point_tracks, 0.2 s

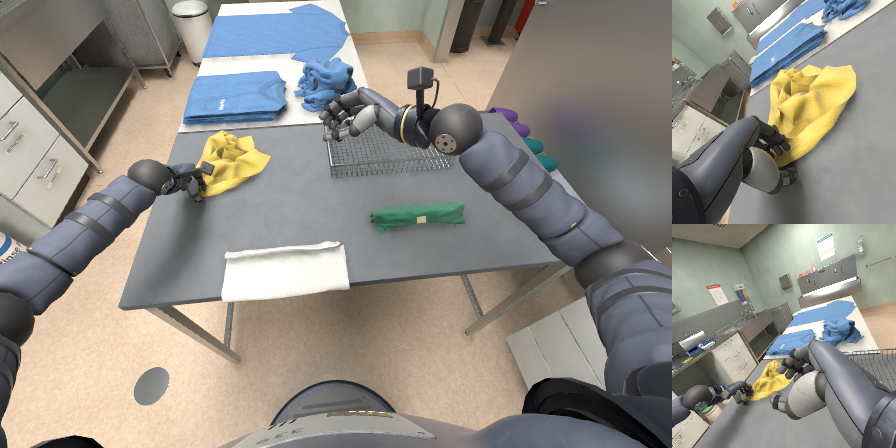R -14 -181 524, -88 29 37, -11 -90 43, 30, tips 15 24 125, 21 70 126, 4 69 125, -13 70 122, -27 71 109. L -370 -83 778, 4 50 87, 26 83 -49, 27, tips 15 -26 125, 21 -68 125, 4 -68 125, -13 -68 122, -28 -70 109. Base. Head -6 54. Camera 1440, 0 -58 -81
0: (389.4, 95.4, 0.479)
1: (328.9, 135.3, 0.513)
2: (326.2, 115.0, 0.535)
3: (0.015, 0.024, 0.125)
4: (0.021, 0.070, 0.126)
5: (0.004, 0.069, 0.125)
6: (-0.013, 0.070, 0.122)
7: (-0.027, 0.071, 0.109)
10: (177.4, 162.9, 0.674)
11: (200.4, 199.5, 0.766)
12: (199.8, 186.2, 0.789)
13: (0.015, -0.026, 0.125)
14: (0.021, -0.068, 0.125)
15: (0.004, -0.068, 0.125)
16: (-0.013, -0.068, 0.122)
17: (-0.028, -0.070, 0.109)
base: (0.000, 0.000, 0.000)
head: (-0.102, 0.948)

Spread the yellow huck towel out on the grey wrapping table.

0: (389.4, 95.4, 0.479)
1: (328.9, 135.3, 0.513)
2: (326.2, 115.0, 0.534)
7: (-0.027, 0.072, 0.109)
10: (177.8, 163.5, 0.676)
11: (200.6, 200.0, 0.768)
12: (200.1, 186.6, 0.791)
head: (-0.105, 0.947)
